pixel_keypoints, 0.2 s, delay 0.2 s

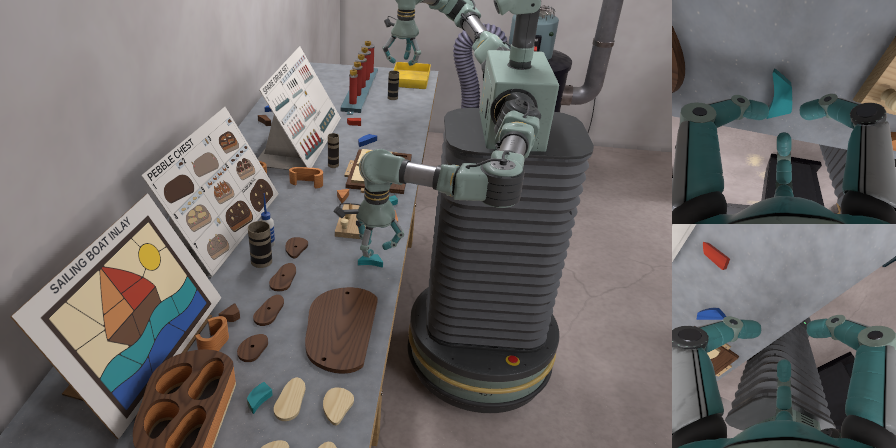R 237 -572 2223, 0 83 55, 99 -9 12, 55, tips 0 -35 137, 31 18 137, -31 18 137. L 98 64 1601, 0 83 55, -56 -46 69, 38, tips 0 27 132, 23 -13 133, -24 -14 133. Base. Camera 981, 0 -83 -55

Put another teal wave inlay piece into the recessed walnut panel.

R568205500t500500500i500500500m500500500 L539483504531535502543549505t500499500i498501499m502501499 B500500500
